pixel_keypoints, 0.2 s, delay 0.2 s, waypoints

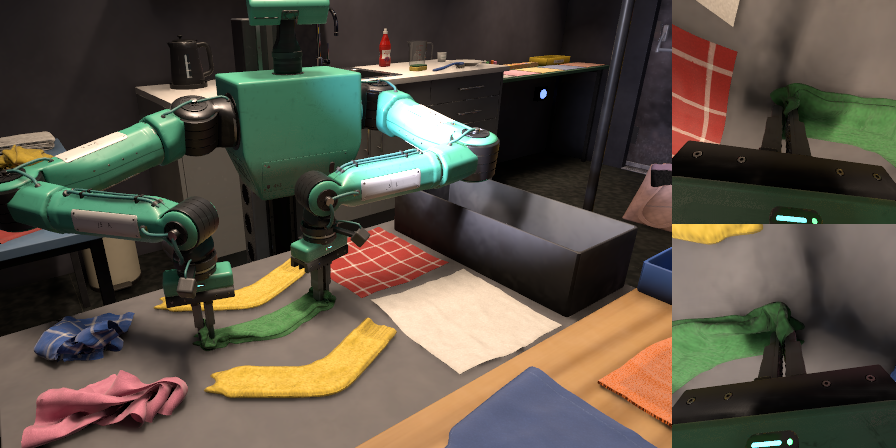R -229 189 878, 2 91 40, -96 13 -26, 5. L -29 136 988, 1 92 40, -68 30 -67, 6. Base. Camera 534, -2 -92 -40

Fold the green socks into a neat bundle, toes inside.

R364561495378649495367652496 L487515508481600503488595499 B500500500
